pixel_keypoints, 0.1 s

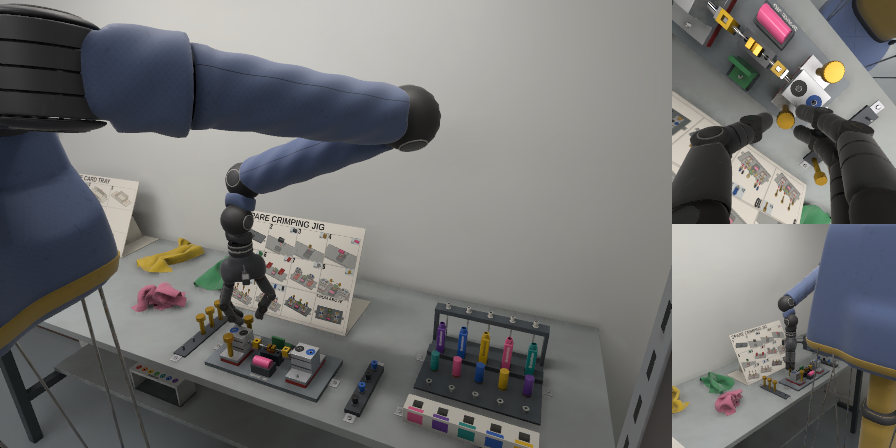R -227 234 1135, 3 92 38, -97 11 -20, 28, tips 0 -26 176, 15 24 178, -15 24 178. Base. Camera 1543, -3 -92 -38

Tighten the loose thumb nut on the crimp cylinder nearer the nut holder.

R408572501419628506405636495t500501500i500500500m500500500 B500500500
